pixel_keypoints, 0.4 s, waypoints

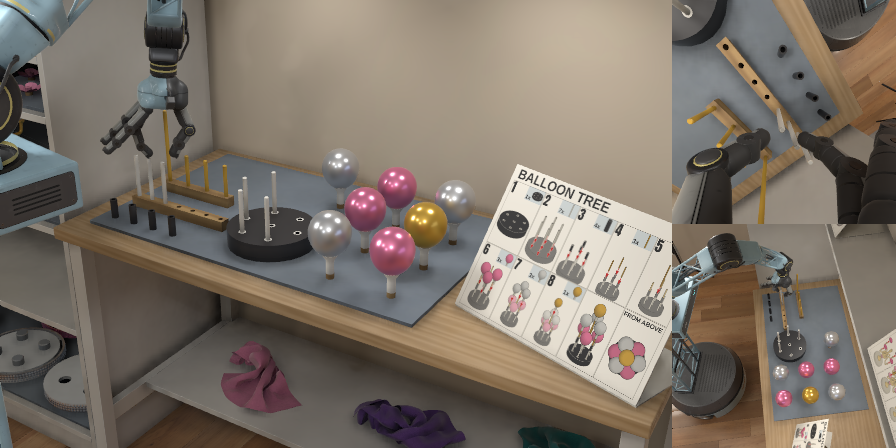R -406 -175 2088, -10 91 40, -95 3 -31, 36, tips 0 -31 176, 30 122 159, 0 29 178, -30 123 159. Camera 910, 0 -90 -43

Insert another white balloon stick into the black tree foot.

R328319502337393501315393502t500504500i500503497m500497501r500502498
